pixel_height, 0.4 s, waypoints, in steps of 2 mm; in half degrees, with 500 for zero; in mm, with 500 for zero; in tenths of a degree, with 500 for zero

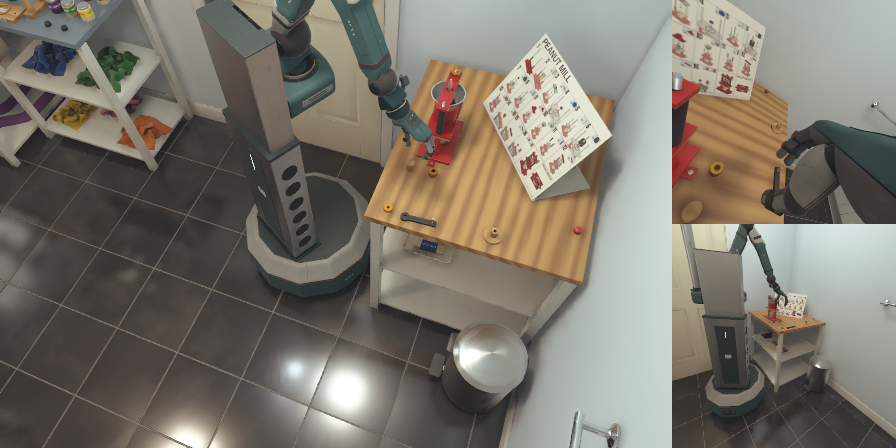R 166 1165 932, 3 100 4, 74 1 -67, 46, tips 15 17 124, 24 77 125, 6 77 125. Base. Camera 2125, -5 86 51, 100 6 0

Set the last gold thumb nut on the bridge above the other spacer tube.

R389195415496520503499t500500500i500500500 B500500500
